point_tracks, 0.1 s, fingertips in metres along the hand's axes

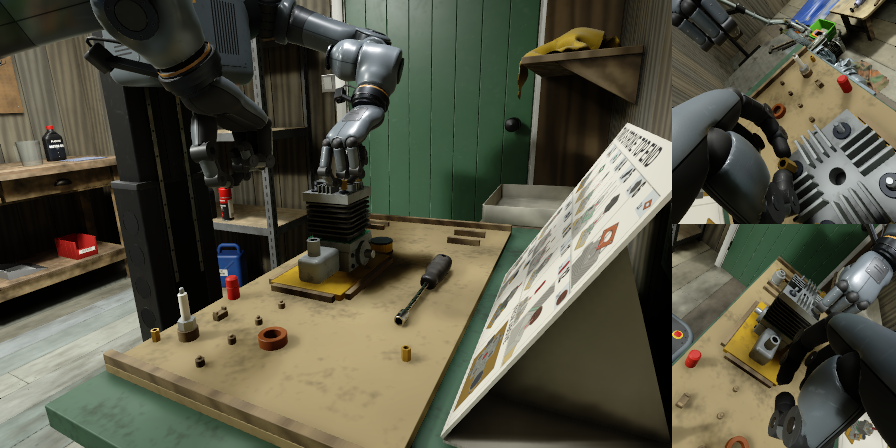R -127 -46 516, 5 96 27, 49 -26 83, 0, tips 17 34 107, 25 58 109, 6 44 75, -13 40 67. L 18 -65 702, 6 96 28, 57 -26 78, 2, tips 17 -33 107, 25 -60 109, 6 -45 63, -14 -43 57. Base. Camera 301, -5 -96 -26
0: (222.6, 86.6, 0.484)
1: (228.8, 188.0, 0.508)
2: (239.8, 185.1, 0.525)
3 thumb: (0.017, 0.034, 0.107)
4 index: (0.025, 0.058, 0.109)
5 middle: (0.006, 0.044, 0.075)
6 ring: (-0.013, 0.040, 0.067)
10: (341.5, 113.1, 0.669)
11: (348.9, 184.1, 0.711)
12: (341.8, 186.6, 0.694)
13 thumb: (0.017, -0.033, 0.107)
14 index: (0.025, -0.060, 0.109)
15 middle: (0.006, -0.045, 0.063)
16 ring: (-0.014, -0.043, 0.057)
base: (0.000, 0.000, 0.000)

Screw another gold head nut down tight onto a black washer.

0: (223.2, 86.3, 0.485)
1: (229.3, 187.7, 0.508)
2: (240.3, 184.8, 0.525)
4 index: (0.025, 0.058, 0.108)
10: (342.1, 113.2, 0.671)
11: (346.4, 184.0, 0.715)
12: (344.2, 186.5, 0.694)
13 thumb: (0.017, -0.034, 0.108)
14 index: (0.025, -0.059, 0.109)
15 middle: (0.006, -0.045, 0.064)
16 ring: (-0.014, -0.043, 0.058)
